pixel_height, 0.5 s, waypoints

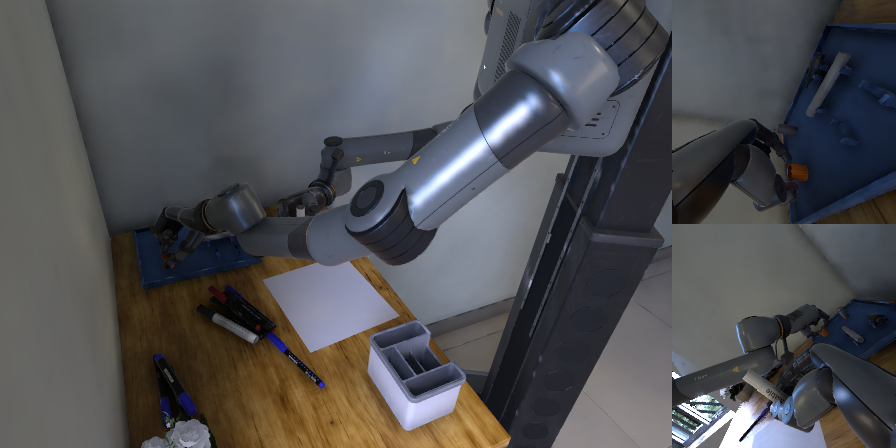R -47 533 770, 16 10 -98, -99 5 -16, 12, tips 17 31 123, 25 59 125, 6 60 124, -14 43 56. L -311 587 746, -57 79 -25, 58 17 -80, 14, tips 17 -25 124, 25 -68 125, 6 -44 75, -13 -40 67. Base. Camera 625, 3 56 83, 100 -5 0

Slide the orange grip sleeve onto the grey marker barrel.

R299228092500500500488t503517495i499490497m500494497r500500500 L167255031500500500486t500493500i500508500m500500500r500500500 B500500500
